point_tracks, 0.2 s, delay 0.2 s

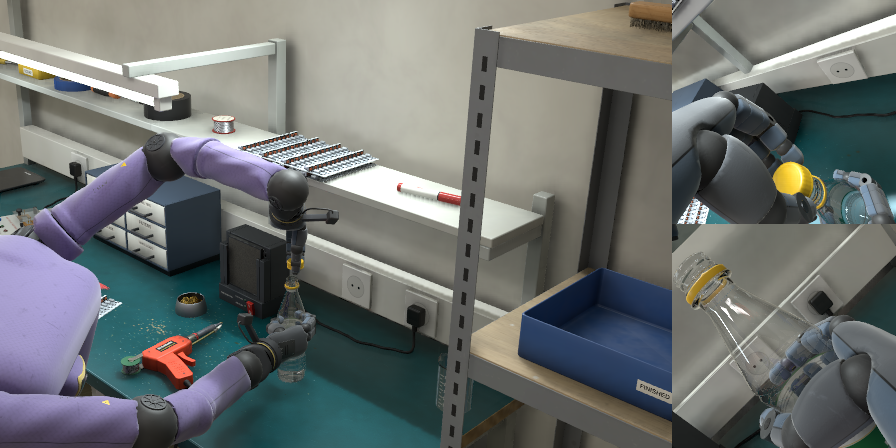R -93 190 1763, -14 -30 94, 99 -3 14, 21, tips 17 23 102, 26 60 105, 7 60 105. L -76 69 1681, -4 93 37, 4 37 -93, 22, tips 17 -14 106, 26 -52 107, 7 -52 107. Camera 937, 3 -93 -37
0: (293.6, 345.2, 1.650)
1: (277.4, 319.6, 1.760)
2: (298.2, 318.7, 1.766)
3: (0.017, 0.023, 0.102)
4: (0.026, 0.060, 0.105)
5: (0.007, 0.060, 0.105)
10: (296.1, 199.8, 1.637)
11: (294.6, 264.3, 1.662)
12: (294.6, 255.1, 1.701)
13: (0.017, -0.014, 0.106)
14: (0.026, -0.052, 0.107)
15: (0.007, -0.052, 0.107)

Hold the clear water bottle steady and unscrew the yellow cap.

0: (293.1, 348.2, 1.652)
1: (280.6, 322.3, 1.763)
2: (293.9, 321.7, 1.767)
3: (0.017, 0.053, 0.091)
4: (0.026, 0.036, 0.093)
5: (0.007, 0.048, 0.101)
10: (296.7, 200.3, 1.639)
11: (295.2, 262.9, 1.671)
12: (295.1, 257.1, 1.696)
13: (0.019, -0.041, 0.099)
14: (0.026, -0.033, 0.097)
15: (0.007, -0.040, 0.102)
